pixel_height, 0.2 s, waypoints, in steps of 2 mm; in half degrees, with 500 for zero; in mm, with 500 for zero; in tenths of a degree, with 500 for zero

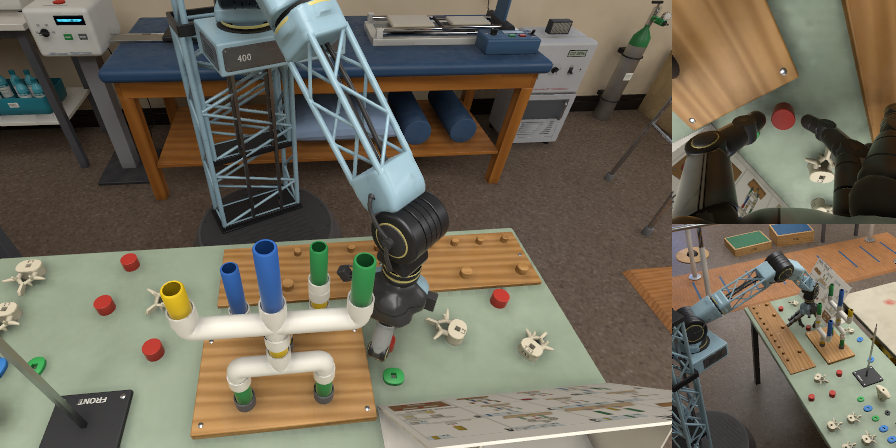R 112 664 407, 0 100 -1, 40 1 91, 47, tips 0 -37 176, 30 124 157, 0 34 178, -30 122 160. Base. Camera 1421, 2 69 73, 100 -2 0

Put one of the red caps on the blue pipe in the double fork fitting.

R386337373500500500491t500505500i500500500m500495500r500503497 B500500500
